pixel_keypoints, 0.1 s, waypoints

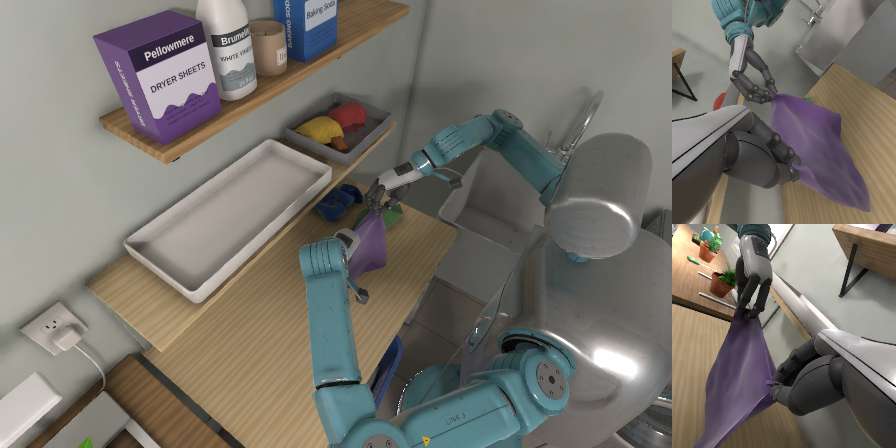R 111 -35 908, -29 74 61, -92 -5 -38, 1, tips 15 43 122, 21 56 124, 5 61 126. L 6 83 812, -18 48 86, -44 74 -50, 0, tips 13 -37 125, 23 -47 125, 4 -54 127. Base. Camera 1787, 3 -66 -75

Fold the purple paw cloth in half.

R561420504545479504541479507t502512495i499491497m500492497 L510517495499560494503549494t505475490i496513494m500511494 B500500500
